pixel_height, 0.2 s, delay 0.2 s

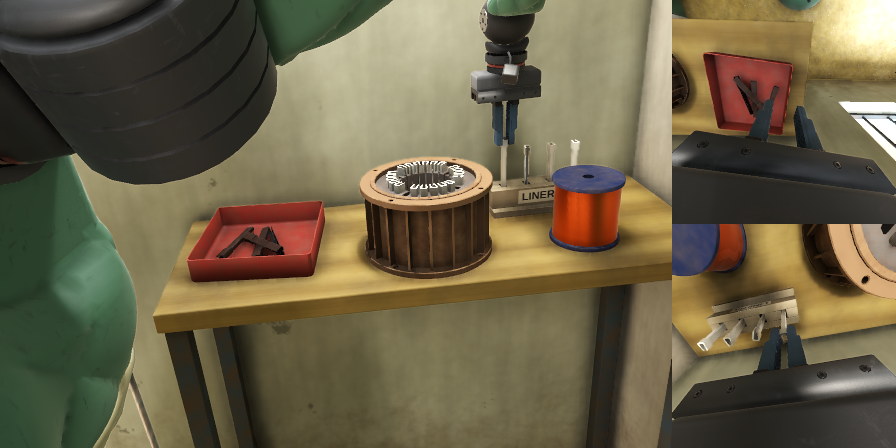R 272 348 1063, 0 100 1, -100 0 -7, 10. L -273 284 918, 0 100 0, -99 0 17, 30. Base. Camera 492, -4 42 91, 99 10 0

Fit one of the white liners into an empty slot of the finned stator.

R501086239500493500497 L181157208 B500500500
